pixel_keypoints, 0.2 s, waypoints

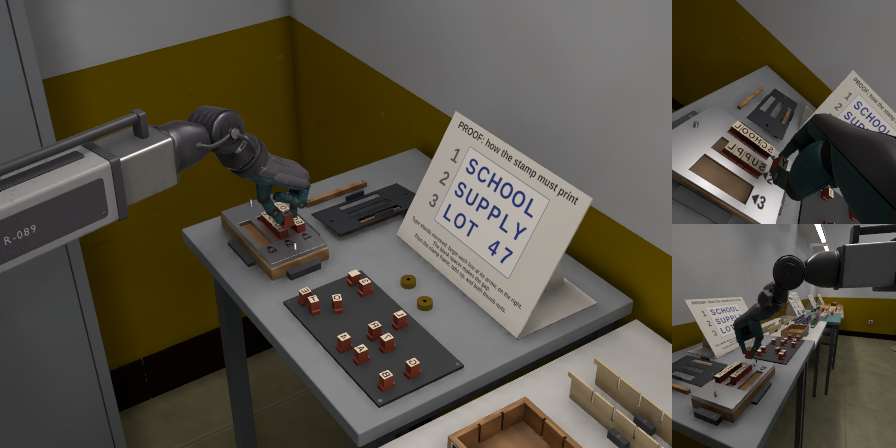R -86 -16 1592, 3 83 56, 87 -30 40, 0, tips 15 37 121, 16 63 122, 7 33 70, -8 29 64, -17 31 56. Base. Camera 963, -4 -83 -56

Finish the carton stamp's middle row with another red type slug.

R428373523428467522439461522t502514495i502486496m500500500r499500498l501500501
